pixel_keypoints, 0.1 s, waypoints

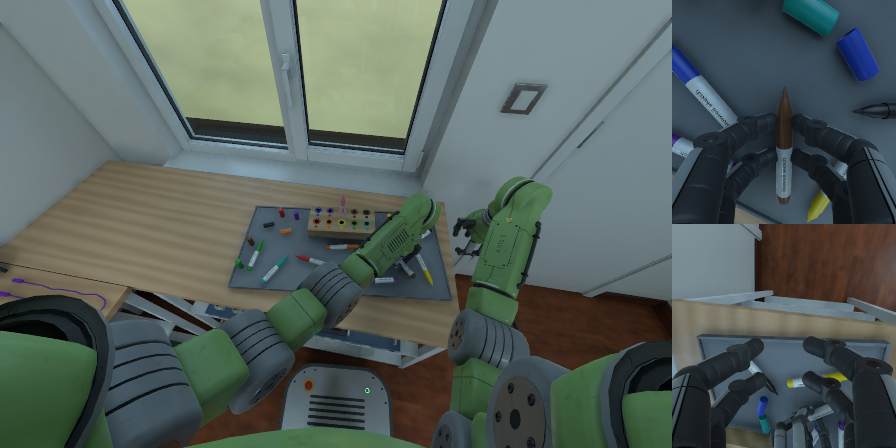R 393 54 710, 1 43 90, -7 90 -42, 34, tips 18 -25 146, 18 25 147, -18 25 147, -18 -25 147. L 213 118 783, 0 60 80, 84 -43 32, 9, tips 18 13 146, 18 -13 147, -18 -12 146, -18 13 146. Base. Camera 732, 0 -60 -80

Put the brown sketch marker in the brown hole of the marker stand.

R648500500624511502627539497t500499500i500500500m500500500r500500500 L566506455554515483549518490t500484492i500525487m500524488r500477489 B499500500
